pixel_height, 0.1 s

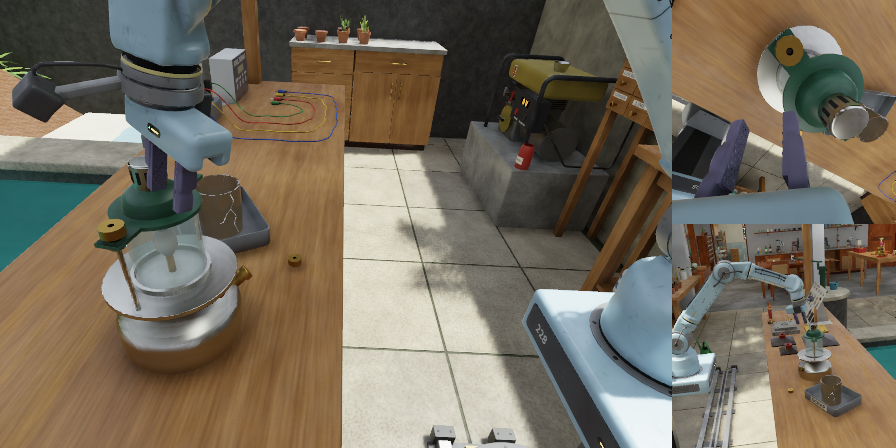R -172 186 351, -23 97 1, -76 -18 62, 35. Base. Camera 460, 3 55 84, 100 -5 0

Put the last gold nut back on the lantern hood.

R193182268507482515500 B500500500
